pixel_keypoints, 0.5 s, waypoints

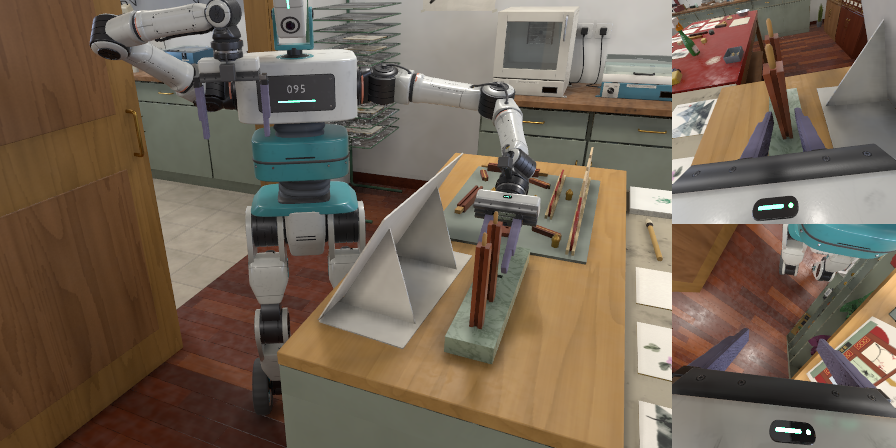R -230 -214 1272, 3 91 42, 100 -5 3, 128. L 314 79 1105, -36 81 -46, -90 -16 42, 40. Base. Camera 663, -3 -91 -42

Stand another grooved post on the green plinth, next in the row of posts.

R395283500 L671465515643530516676538514 B500500500
